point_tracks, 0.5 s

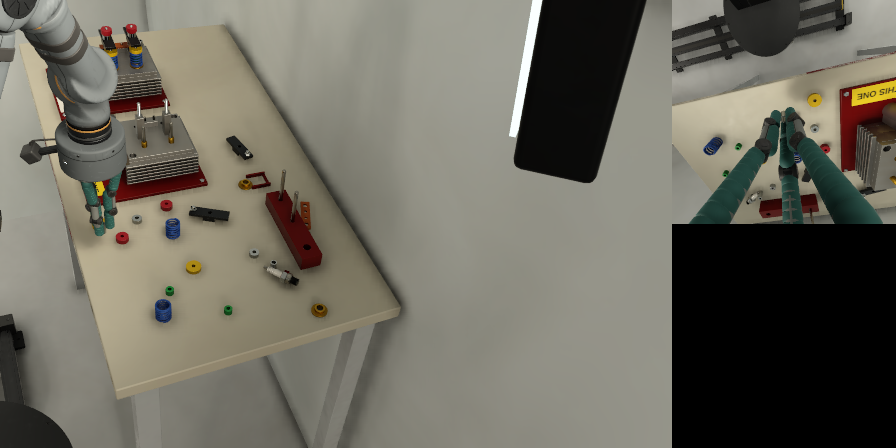R -398 -1 1191, -15 70 70, -81 -49 32, 10. Base. Camera 1808, 15 -70 -70
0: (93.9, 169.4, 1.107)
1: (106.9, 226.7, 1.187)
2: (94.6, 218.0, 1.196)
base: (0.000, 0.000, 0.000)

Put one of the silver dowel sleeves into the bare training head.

0: (114.9, 108.6, 1.164)
1: (124.1, 166.0, 1.245)
2: (115.9, 160.6, 1.251)
